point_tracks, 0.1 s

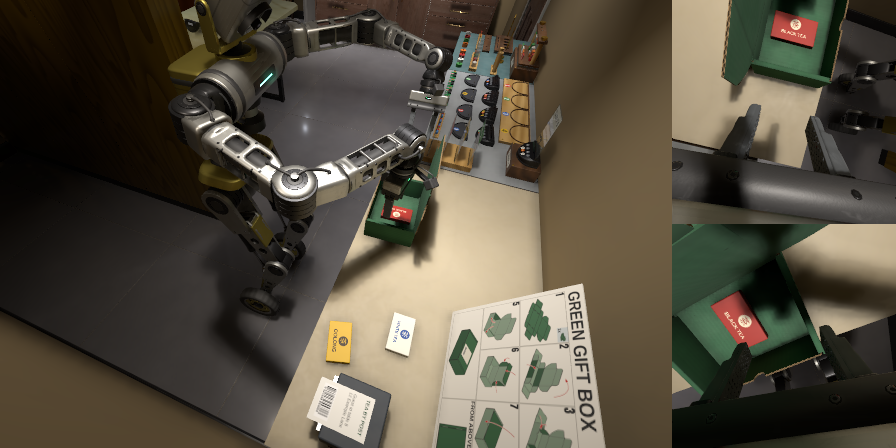R 161 -57 849, -2 63 78, -52 66 -54, 74. L 261 -284 961, -16 89 44, -95 -25 17, 49. Base. Camera 1574, 2 -63 -78
0: (400.6, 169.8, 0.755)
1: (399.3, 192.5, 0.874)
2: (385.4, 213.4, 0.823)
10: (428.7, 92.3, 0.908)
11: (406.8, 130.9, 0.967)
12: (428.6, 135.3, 0.955)
base: (0.000, 0.000, 0.000)

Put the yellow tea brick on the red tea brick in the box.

0: (394.3, 183.9, 0.725)
1: (396.2, 206.6, 0.842)
2: (376.7, 226.6, 0.796)
10: (428.6, 92.3, 0.909)
11: (406.7, 130.9, 0.967)
12: (428.6, 135.3, 0.955)
